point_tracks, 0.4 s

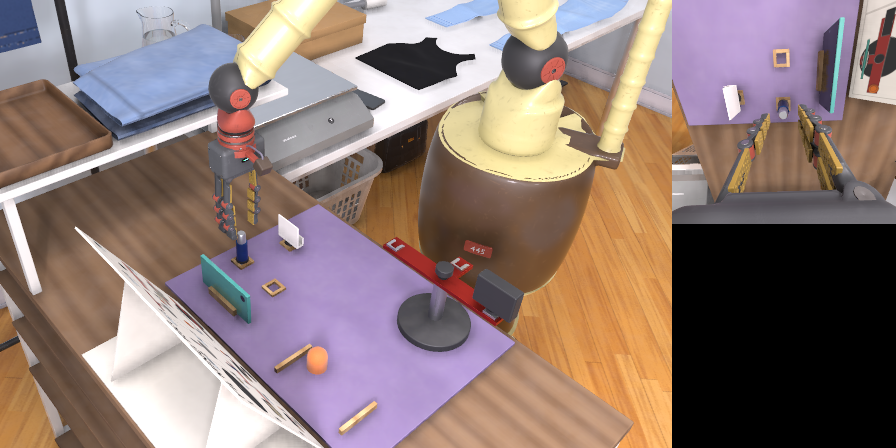R -183 -8 1280, -5 78 62, -73 40 -56, 46. Camera 1741, 5 -78 -62
0: (236.6, 166.4, 1.205)
1: (252.9, 211.9, 1.298)
2: (225.0, 225.6, 1.261)

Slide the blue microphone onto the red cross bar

0: (237.6, 180.2, 1.224)
1: (253.5, 224.1, 1.318)
2: (226.1, 237.8, 1.281)
